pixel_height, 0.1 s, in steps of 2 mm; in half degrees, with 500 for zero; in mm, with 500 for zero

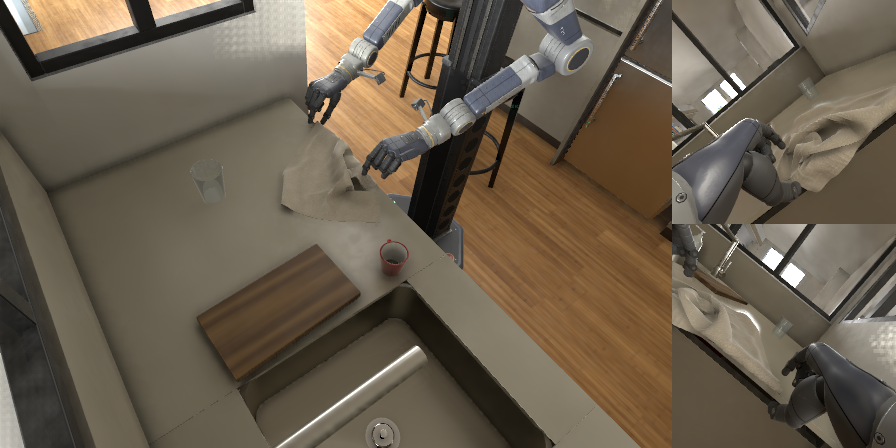R -38 824 1007, -37 83 -41, -56 -56 -62, 27, tips 15 17 124, 15 77 126, 6 43 74, -10 40 66, -22 39 60. L 114 804 781, -48 84 -25, 75 54 38, 35, tips 15 -13 125, 15 -82 126, 7 -43 74, -10 -40 66, -21 -39 59. Camera 1795, 1 79 61, 100 -2 0

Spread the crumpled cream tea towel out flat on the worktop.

R316122479499500501499t500500500i500499500m500500500r500500500l500500500 L377169494494500513504t500503500i500497500m500500500r500500500l500499500
